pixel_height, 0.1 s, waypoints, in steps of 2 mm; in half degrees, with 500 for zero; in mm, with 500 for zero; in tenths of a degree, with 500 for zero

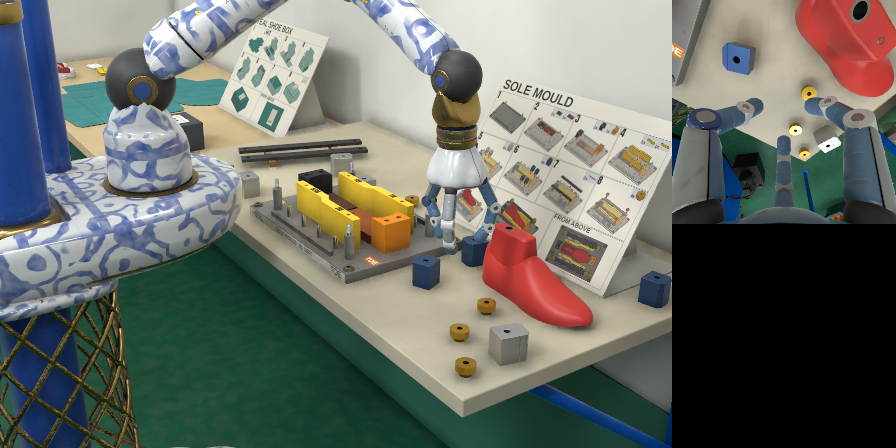R 180 547 1209, 4 100 -2, 63 -4 -77, 53, tips 0 -34 146, 30 17 147, -30 17 146. Base. Camera 1487, -1 40 92, 100 1 0

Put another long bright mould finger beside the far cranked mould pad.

R465240471500478496499t500500500i500500500m500500500 B500500500
